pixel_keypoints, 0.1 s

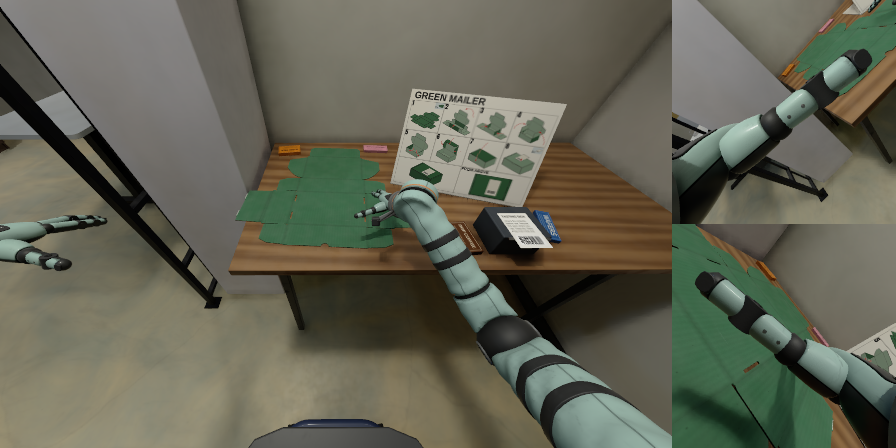R 134 -19 654, -1 58 82, -15 -81 57, 81, tips 103 1 26, 22 120 82, 3 129 86. L -400 68 334, 0 68 74, 0 74 -68, 81, tips 103 -2 27, 22 -121 81, 3 -129 85. Base. Head 0 34. Camera 1277, 0 -68 -74

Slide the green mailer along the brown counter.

R554446503549512499541471502t500500500i500501499 L141480499t500502499i500501500m500500500 B500500500
